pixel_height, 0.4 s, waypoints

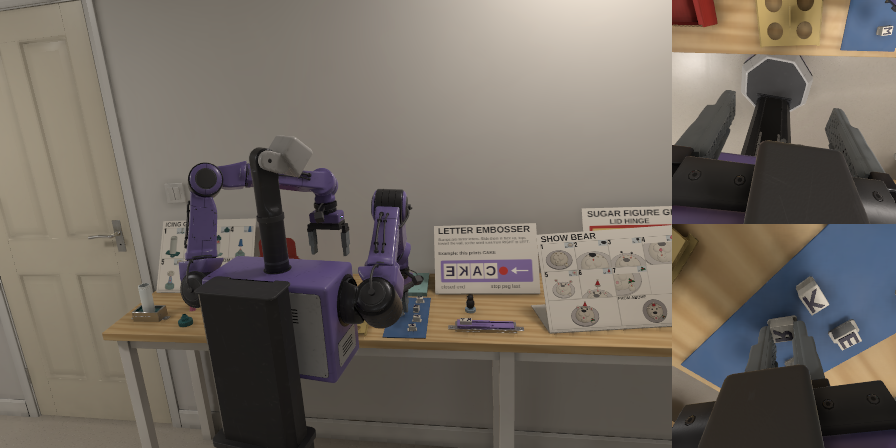R 142 807 1632, 0 100 -1, 69 0 73, 21. L -69 541 1538, 0 100 0, 93 0 -38, 94. Base. Camera 837, -3 29 96, 100 9 0

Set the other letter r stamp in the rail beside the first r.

R413298074500496500479 L329249296 B500500500
